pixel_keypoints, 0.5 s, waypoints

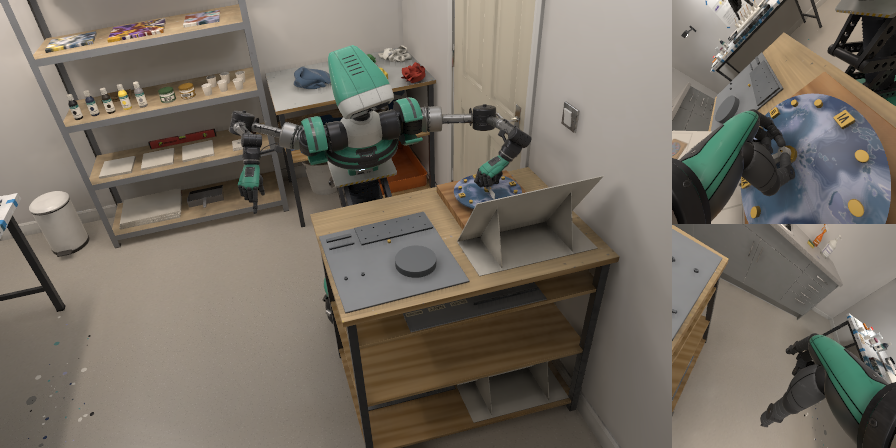R -283 -81 1984, 11 80 59, -14 60 -79, 70, tips 15 -12 123, 16 102 125, 6 44 74, -10 40 66, -22 39 60. L 574 -140 2057, 11 79 60, 97 -21 10, 3, tips 18 -33 106, 18 -58 108, 6 -45 63, -10 -43 56, -22 -42 51. Base. Camera 1246, -12 -80 -59

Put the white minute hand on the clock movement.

R416424500425456498419475502t500500500i500503499m500500500r500500500l500500500 L651403500653443500645445500t500506501i499494500m500500500r500500500l500500501 B500500500
